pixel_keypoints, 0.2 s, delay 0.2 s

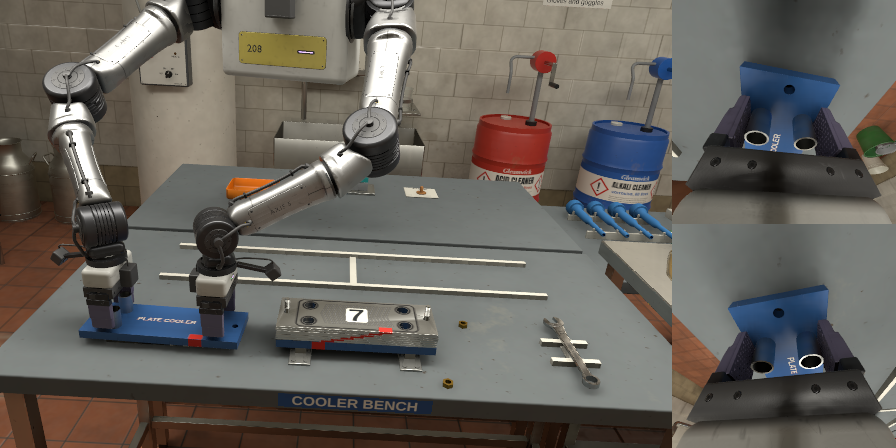R -418 159 1001, -5 92 39, 6 -39 92, 76. L -218 173 995, -5 92 40, -5 39 -92, 76. Base. Camera 606, 5 -92 -39

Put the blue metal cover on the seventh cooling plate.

R284486468281594473300560466 L398497469393606474403571467 B500500500
